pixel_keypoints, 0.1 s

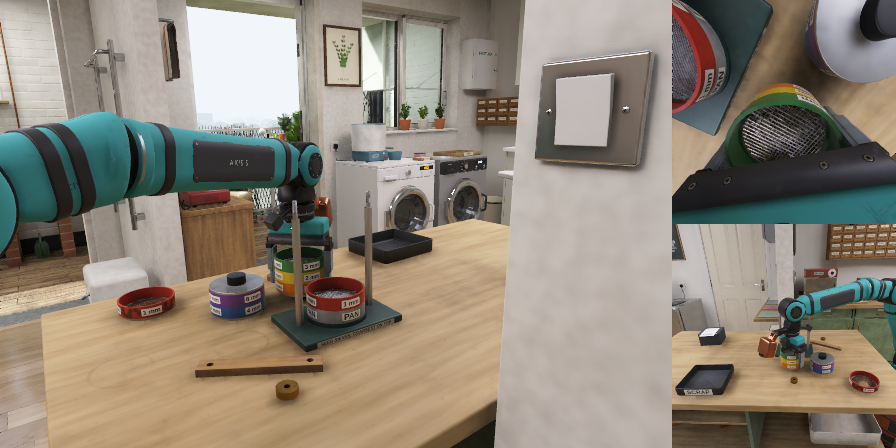R -70 106 868, 2 97 23, -98 -3 22, 100. Base. Camera 342, -2 -97 -23

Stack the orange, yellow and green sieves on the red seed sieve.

R465451459495545461440541459
